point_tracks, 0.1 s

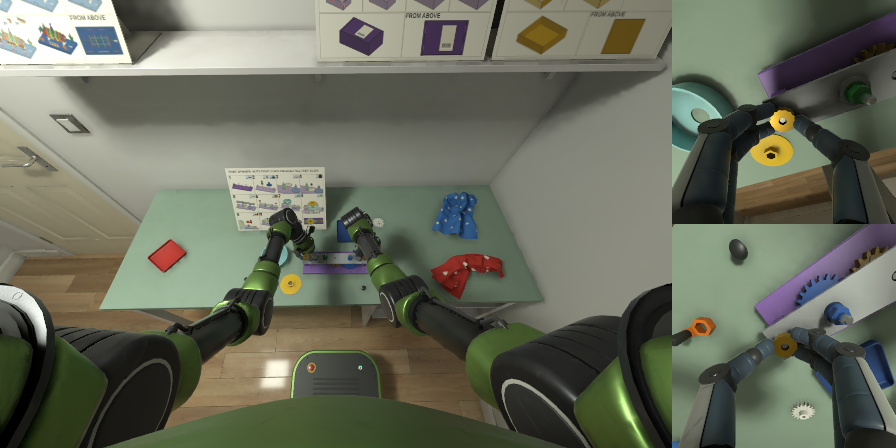R 124 137 1008, -1 54 84, -88 -40 25, 18, tips 0 -19 145, 12 15 146, -12 17 146. L -124 138 1008, -2 54 84, 89 40 -24, 18, tips 0 18 144, 12 -18 146, -12 -16 146. Base. Head 0 57. Camera 1796, 0 -54 -84
0: (368.2, 242.1, 0.907)
1: (368.8, 257.8, 1.003)
2: (360.5, 253.8, 1.012)
3: (0.000, -0.019, 0.145)
4: (0.012, 0.015, 0.146)
5: (-0.012, 0.017, 0.146)
10: (302.6, 242.3, 0.907)
11: (309.3, 257.9, 1.004)
12: (301.5, 254.0, 1.013)
13: (0.000, 0.018, 0.144)
14: (0.012, -0.018, 0.146)
15: (-0.012, -0.016, 0.146)
base: (0.000, 0.000, 0.000)
head: (0.001, 1.000)

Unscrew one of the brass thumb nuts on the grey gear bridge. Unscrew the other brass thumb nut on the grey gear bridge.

0: (368.1, 241.7, 0.907)
1: (367.5, 254.9, 1.009)
2: (362.1, 255.8, 1.007)
3: (0.000, -0.006, 0.141)
4: (0.012, 0.006, 0.143)
5: (-0.012, 0.009, 0.143)
10: (302.8, 241.5, 0.908)
11: (308.6, 254.7, 1.010)
12: (303.0, 255.7, 1.007)
13: (0.000, 0.007, 0.140)
14: (0.012, -0.011, 0.143)
15: (-0.012, -0.008, 0.144)
